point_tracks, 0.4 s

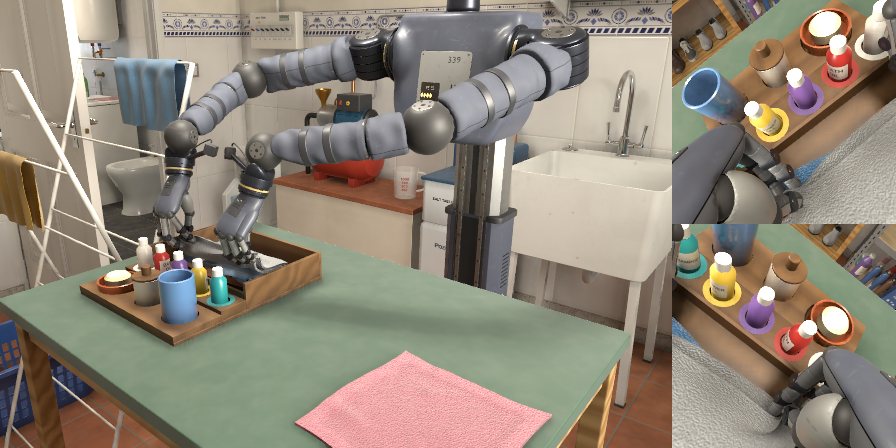R -323 27 1275, 31 82 48, -52 57 -64, 0, tips 11 57 117, 21 52 126, 4 72 126, -12 72 122, -28 74 109. L -192 62 1168, 15 78 61, 70 -51 50, 0, tips 18 -38 124, 22 -54 127, 5 -53 125, -13 -47 122, -28 -49 109. Base. Camera 507, -1 -95 -32
0: (166.3, 189.6, 1.217)
1: (193.5, 232.6, 1.281)
2: (187.4, 237.8, 1.269)
3: (0.011, 0.057, 0.117)
4: (0.021, 0.052, 0.126)
5: (0.004, 0.072, 0.126)
6: (-0.012, 0.072, 0.122)
7: (-0.028, 0.074, 0.109)
10: (226.0, 206.1, 1.095)
11: (245.1, 250.4, 1.173)
12: (237.4, 255.7, 1.163)
13: (0.018, -0.038, 0.124)
14: (0.022, -0.054, 0.127)
15: (0.005, -0.053, 0.125)
16: (-0.013, -0.047, 0.122)
17: (-0.028, -0.049, 0.109)
base: (0.000, 0.000, 0.000)

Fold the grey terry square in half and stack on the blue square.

0: (167.0, 187.1, 1.217)
1: (193.7, 230.7, 1.281)
2: (187.6, 235.8, 1.268)
3: (0.020, 0.075, 0.105)
4: (0.019, 0.031, 0.115)
5: (0.004, 0.069, 0.126)
6: (-0.012, 0.071, 0.122)
10: (226.4, 203.2, 1.095)
11: (245.7, 248.0, 1.172)
12: (238.0, 253.2, 1.162)
13: (0.020, -0.075, 0.105)
14: (0.019, -0.031, 0.116)
15: (0.005, -0.042, 0.119)
